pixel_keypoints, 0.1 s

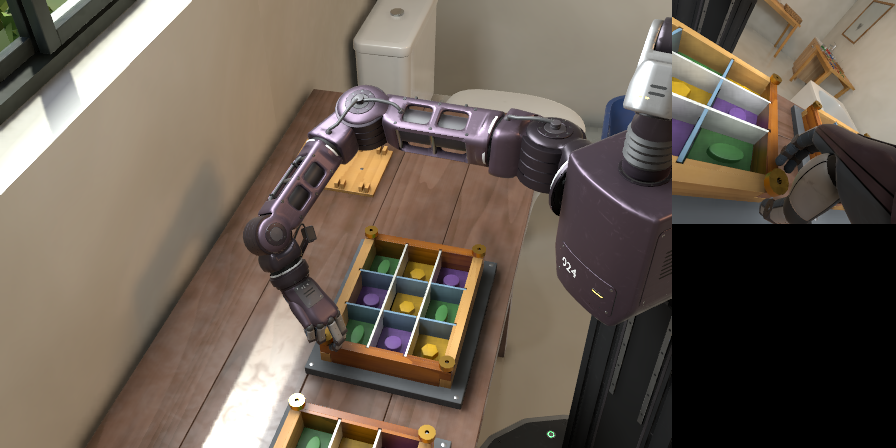R -19 184 1289, 7 74 67, 70 44 -57, 36, tips 13 15 105, 20 64 105, 6 64 105, -8 34 56, -18 33 50. Base. Camera 1076, -7 -74 -67

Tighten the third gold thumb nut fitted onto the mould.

R482590500477650500500676500t500500500m500500500r500499500l501500499 B500500500
